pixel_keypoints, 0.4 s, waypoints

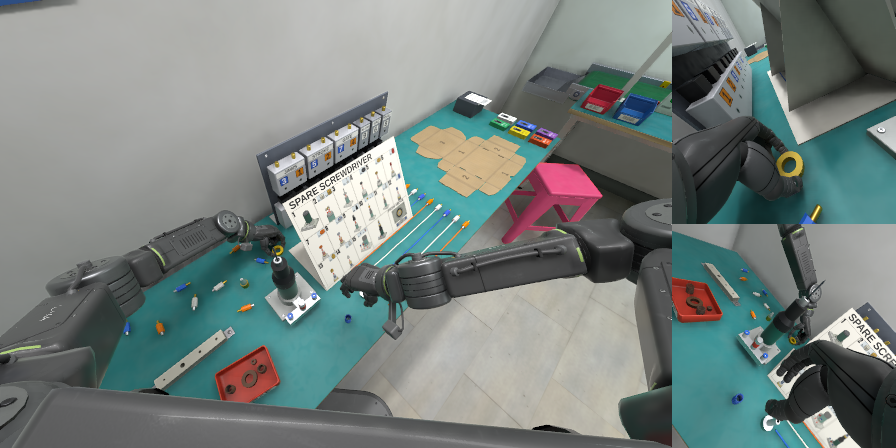R 49 163 553, 0 61 79, -83 -44 35, 31, tips 13 18 105, 20 61 105, 5 61 105, -8 34 56, -18 33 50. L -190 82 807, 22 74 64, -66 59 -46, 18, tips 13 -17 104, 13 -59 105, 5 -37 59, -8 -34 53, -18 -33 48. Base. Head 4 52. Camera 702, 0 -61 -79

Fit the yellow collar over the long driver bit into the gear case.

R526571499530616502512599498t500500500i500500500m500500500l500500500 L416474404429525416436518408t501490498i501510499m500500496r499500498l500500497 B500500500
